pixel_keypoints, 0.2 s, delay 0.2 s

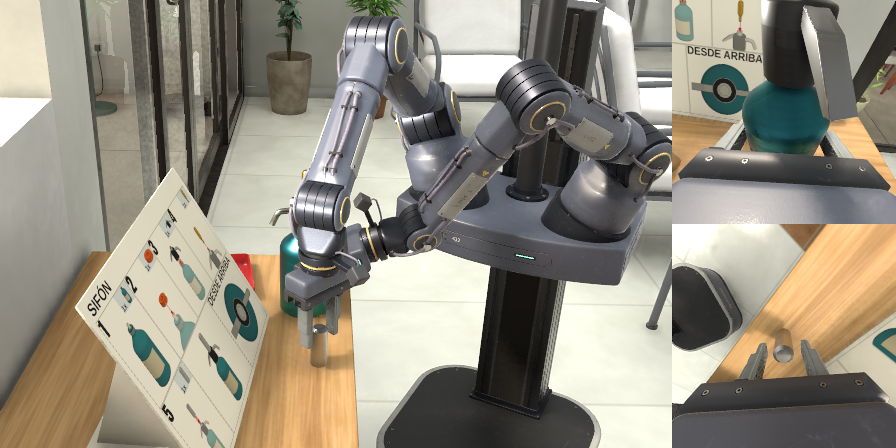R -27 176 1294, -3 90 43, -69 29 -66, 48. L -61 77 1443, -94 32 12, -3 -43 90, 89. Base. Camera 773, 3 -90 -43

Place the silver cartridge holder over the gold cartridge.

R484578507497663506467687506 L528533501466545498465584505 B500500500
